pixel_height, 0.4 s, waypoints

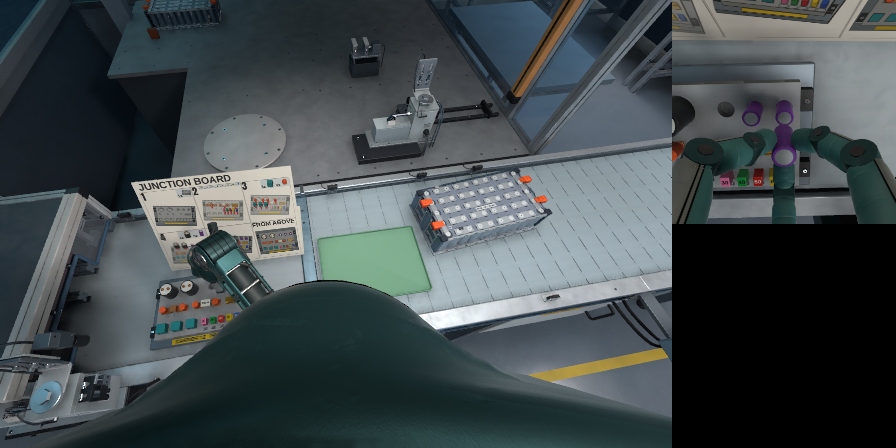R -298 743 258, 1 100 0, 93 -1 -37, 15, tips 0 -16 152, 14 8 153, -14 8 152. Base. Camera 855, 0 87 50, 100 0 0

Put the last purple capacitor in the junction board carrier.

R205278095500484501486t500507497i491493495m507495497 B500500500
